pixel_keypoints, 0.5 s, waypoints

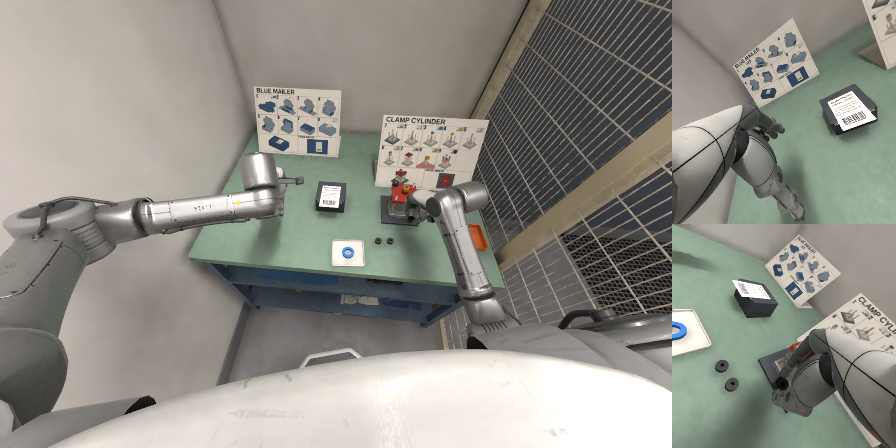R 264 -21 786, -1 58 82, -45 -73 51, 9, tips 16 33 133, 18 68 135, 7 48 68, -11 47 60. L -173 -87 732, 0 58 81, 16 80 -57, 104, tips 9 10 133, 25 -112 135, 6 -113 135, -11 -113 131. Base. Camera 755, 0 -58 -82

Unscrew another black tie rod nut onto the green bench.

R577483556568515552567509546t500515495i502486495m500500501r500499500 L438416500447481500446439500 B500500500
